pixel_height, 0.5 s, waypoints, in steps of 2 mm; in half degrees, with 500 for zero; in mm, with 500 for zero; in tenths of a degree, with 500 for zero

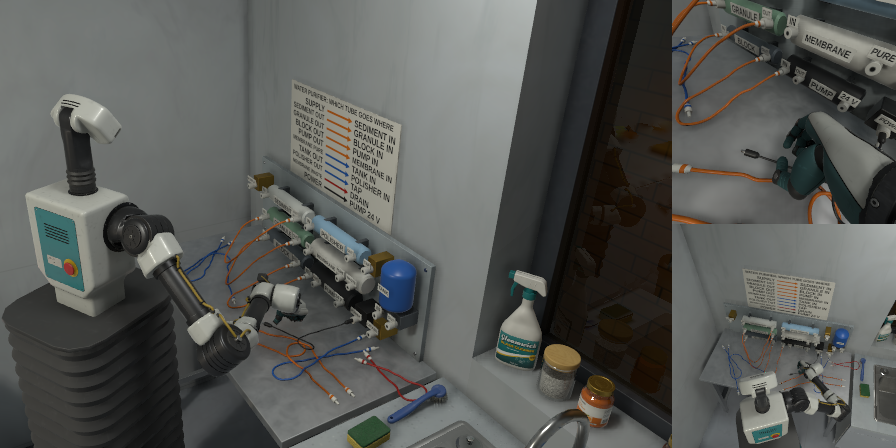R -118 1100 1562, -36 90 23, 55 0 84, 6, tips 17 32 106, 18 62 108, 7 43 74, -10 40 66, -21 39 60. Base. Camera 1970, 2 44 90, 100 -5 0

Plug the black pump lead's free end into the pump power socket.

R272323417500491500501t500500500i500500500m500500500r500500500l500500500 B500500500
